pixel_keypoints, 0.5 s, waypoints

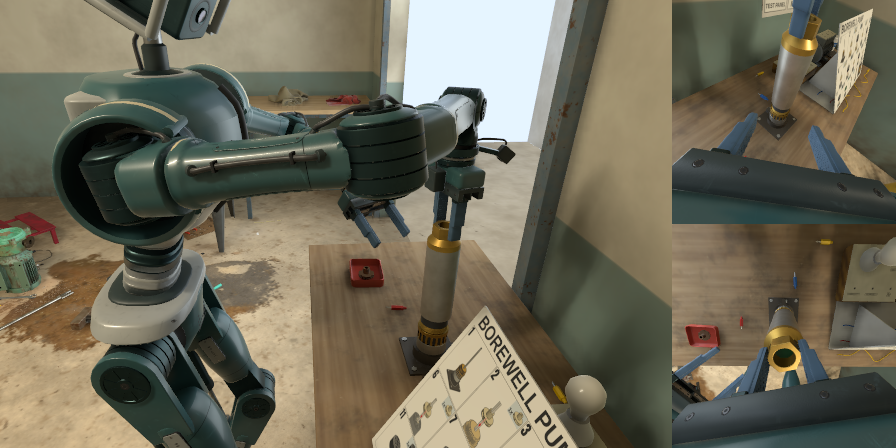R 196 7 770, 0 90 43, 31 41 -86, 40. L 111 24 901, 49 79 -36, -80 25 -54, 72. Base. Camera 633, 1 -90 -44

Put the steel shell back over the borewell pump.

R615425513604516490610524534 L523450500 B500500500
